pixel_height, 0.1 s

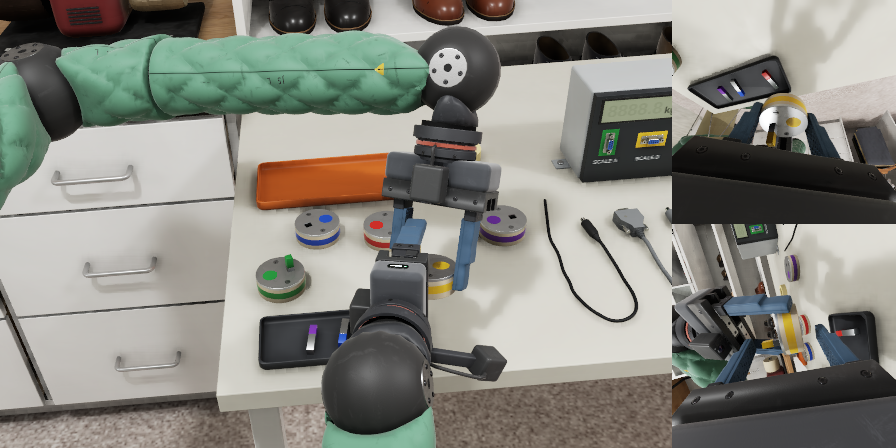R 57 489 583, 23 22 95, -1 97 -22, 84. L 72 495 585, -16 87 -46, 88 -9 -47, 59. Camera 585, -3 59 81, 100 5 0

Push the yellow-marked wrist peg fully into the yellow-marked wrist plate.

R414267097500500500460 L428270090500500500490
